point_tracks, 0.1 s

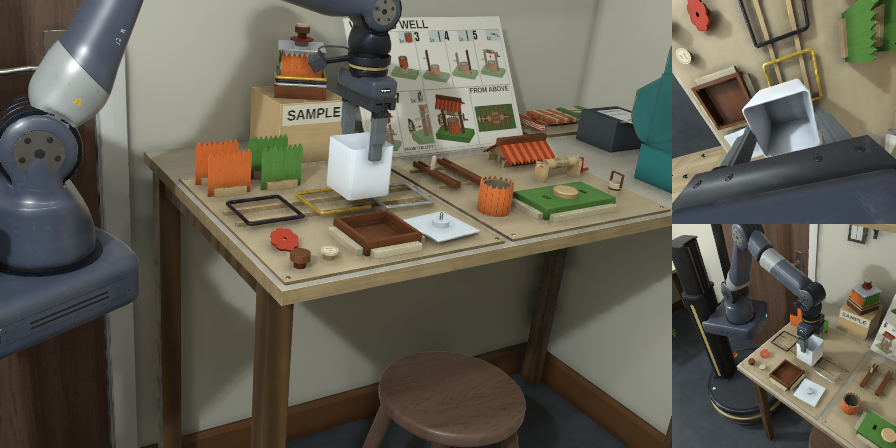R 41 -131 1310, -8 91 40, -48 -38 79, 79. Base. Camera 507, 7 -92 -39
0: (366.7, 72.6, 1.263)
1: (375.6, 153.5, 1.271)
2: (345.2, 135.4, 1.349)
base: (0.000, 0.000, 0.000)

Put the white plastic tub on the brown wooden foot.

0: (377.4, 79.6, 1.215)
1: (385.0, 162.6, 1.227)
2: (355.9, 145.3, 1.297)
